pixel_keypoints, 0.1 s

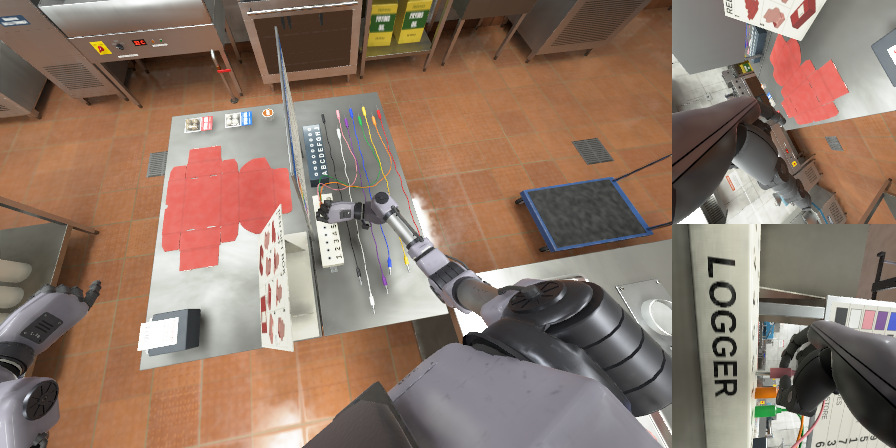R -60 -60 848, -72 -38 59, -70 43 -57, 1, tips 13 35 108, 22 56 109, 5 45 63, -12 43 56, -28 40 50. L -573 160 464, -77 -19 60, -59 57 -57, 71, tips 15 12 123, 26 -104 124, 5 -44 74, -11 -40 66, -27 -37 59. Base. Head -34 69. Camera 843, 0 -36 -93

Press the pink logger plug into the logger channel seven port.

R506494508484476504482478511t503512495i499489494m500500500r500499500l500500500 L226654500192642496253588504t500500500i500500500m500500500r500501500l500500500 B500500500
